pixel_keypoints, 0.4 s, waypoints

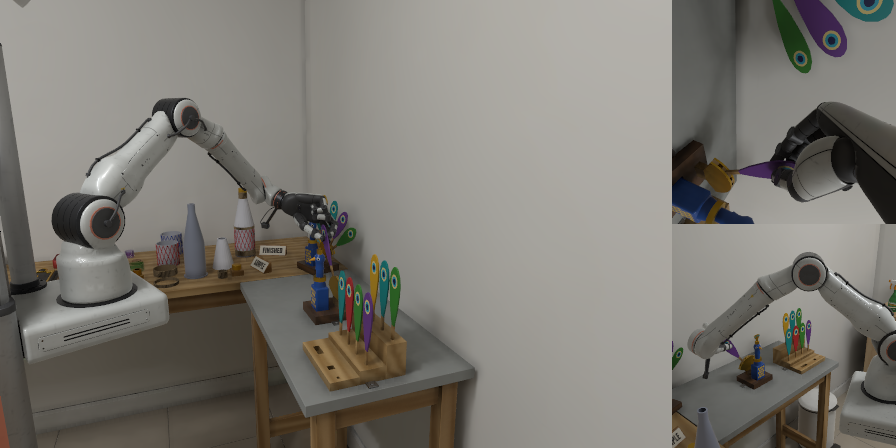R -37 40 1465, 41 58 -70, 89 -8 45, 0, tips 21 57 176, 33 77 178, 9 76 178, -14 61 79, -31 59 72. Base. Camera 578, 0 -97 -23

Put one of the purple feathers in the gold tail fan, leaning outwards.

R473485500483518498491517501t500496500i500503500m500503500r500500500l501500500
